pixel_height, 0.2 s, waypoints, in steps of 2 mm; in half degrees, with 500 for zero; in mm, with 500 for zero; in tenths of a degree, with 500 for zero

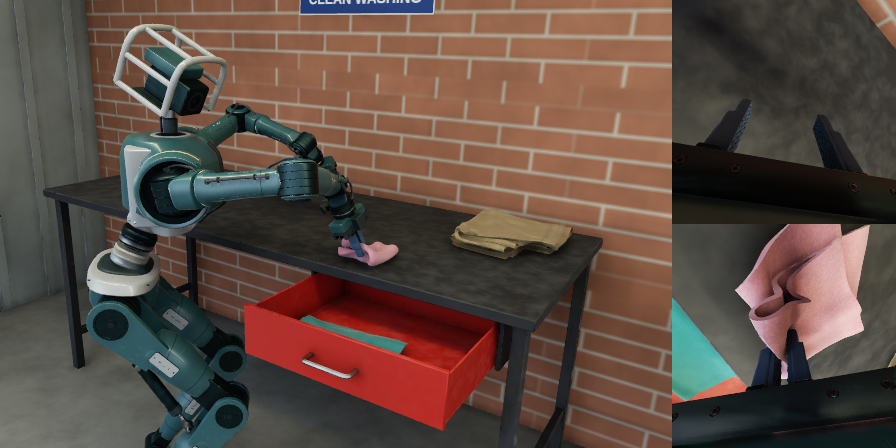R 85 540 1544, 40 91 14, 52 -35 78, 8. L -9 467 1972, 39 79 48, 92 -30 -27, 70. Base. Camera 1377, 1 29 96, 100 -3 0

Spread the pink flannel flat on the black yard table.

R360251418498500501497 L329187455 B500500500
